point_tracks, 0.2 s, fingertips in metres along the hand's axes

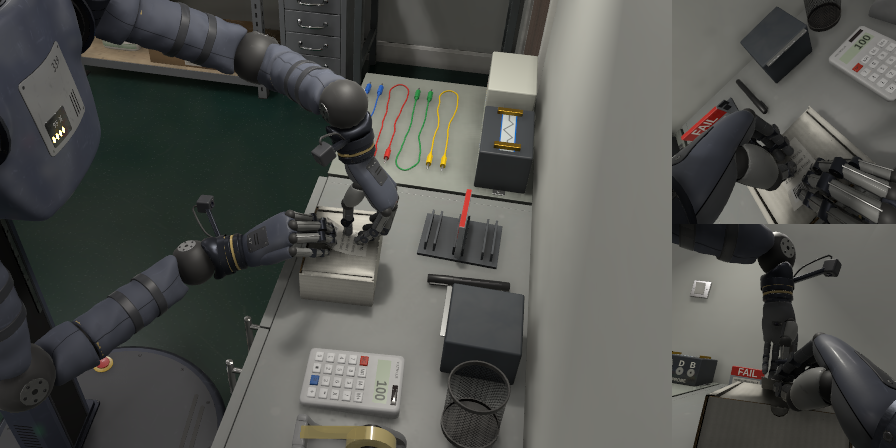R -18 11 1180, 86 3 50, 47 -44 -77, 0, tips 15 41 124, 21 51 125, 4 54 126, -13 59 121, -27 50 109. L 32 14 1165, -33 69 64, -87 -49 7, 7, tips 15 -36 124, 21 -57 125, 4 -58 125, -13 -59 122, -27 -60 109. Camera 883, 0 -74 -67
0: (257.8, 227.2, 1.119)
1: (321.2, 232.0, 1.188)
2: (326.7, 226.8, 1.172)
3 thumb: (0.015, 0.041, 0.124)
4 index: (0.021, 0.051, 0.125)
5 middle: (0.004, 0.054, 0.126)
6 ring: (-0.013, 0.059, 0.121)
7 little: (-0.027, 0.050, 0.109)
10: (381.9, 178.2, 1.088)
11: (347.3, 227.5, 1.166)
12: (361.6, 235.5, 1.164)
13 thumb: (0.015, -0.036, 0.124)
14 index: (0.021, -0.057, 0.125)
15 middle: (0.004, -0.058, 0.125)
16 ring: (-0.013, -0.059, 0.122)
17 little: (-0.027, -0.060, 0.109)

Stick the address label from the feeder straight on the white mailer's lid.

0: (258.0, 226.8, 1.120)
1: (321.4, 231.6, 1.188)
2: (326.8, 226.4, 1.173)
3 thumb: (0.017, 0.047, 0.122)
4 index: (0.020, 0.044, 0.123)
5 middle: (0.004, 0.051, 0.124)
10: (379.5, 185.4, 1.098)
11: (345.5, 234.0, 1.176)
12: (359.6, 241.9, 1.174)
13 thumb: (0.015, -0.035, 0.124)
14 index: (0.021, -0.058, 0.125)
